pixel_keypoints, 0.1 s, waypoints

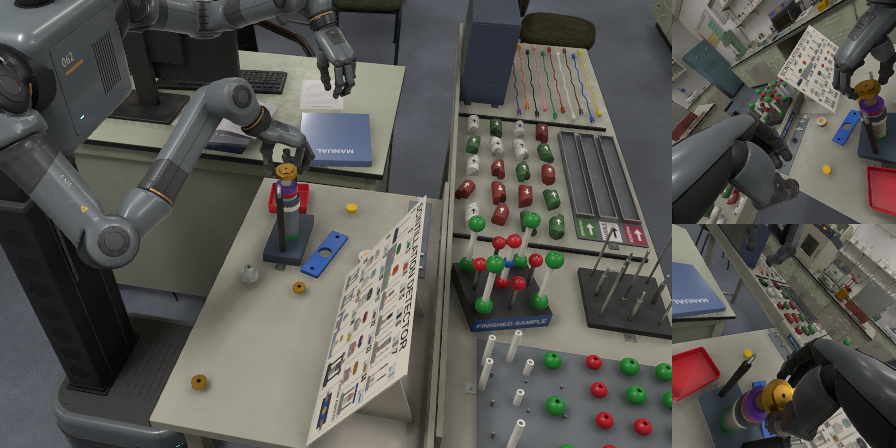R -108 -124 1253, -1 76 65, 95 -19 24, 43, tips 16 15 124, 26 74 125, 6 74 125, -14 43 56. L -6 -322 1359, -2 76 66, -63 -52 58, 24, tips 17 -26 123, 25 -67 124, 6 -67 125, -13 -40 67. Base. Camera 958, 2 -75 -66

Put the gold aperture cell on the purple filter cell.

R448353516439425517460420515t502513499i500494499m500493498r500500500 L497224499490292501503303498t500500500i500499500m500500499r500500499 B500500500
